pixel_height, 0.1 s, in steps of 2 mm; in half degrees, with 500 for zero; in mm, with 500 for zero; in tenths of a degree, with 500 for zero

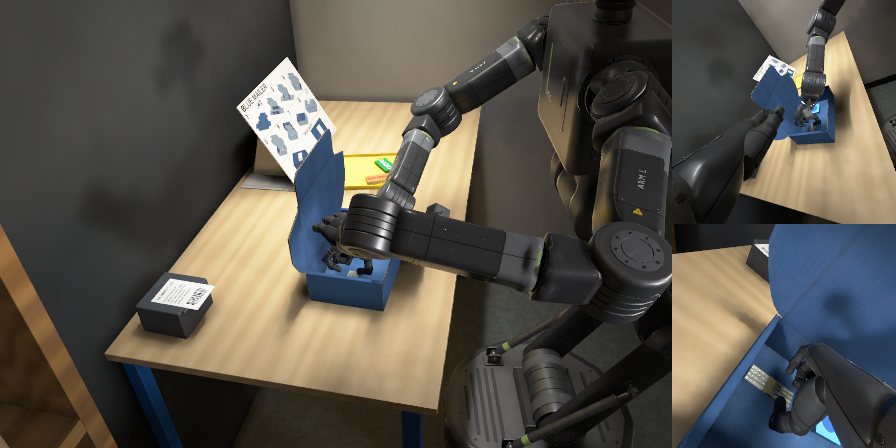R -40 818 980, 0 100 0, -95 0 30, 21, tips 17 22 106, 17 72 107, 6 44 74, -10 40 66, -21 39 59. L -10 578 710, -4 98 17, 25 18 -95, 30, tips 55 -104 74, 27 -143 97, 4 -154 102, -18 -145 97, -40 -123 86. Base. Camera 1649, -5 57 82, 100 9 0

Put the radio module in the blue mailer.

R351254440500500500501t500500500i500500500m500500500r500500500l500500500 L360265535500500500501t499500501i500499500m500501500r500501500l500500500
